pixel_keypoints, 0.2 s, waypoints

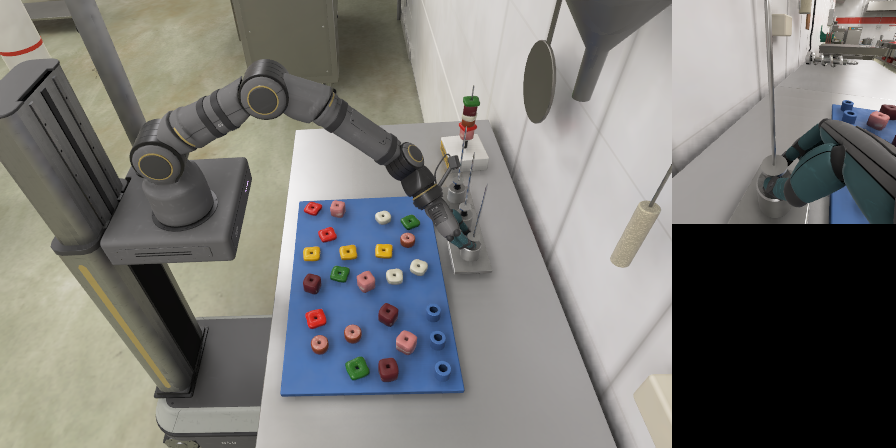R 281 36 969, 73 50 47, -6 72 -69, 3, tips 14 27 104, 14 49 105, 5 38 53. Base. Camera 794, -7 -70 -71

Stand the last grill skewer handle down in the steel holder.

R598481500632517502635533498t500500500i500501500m500499501 B500501500
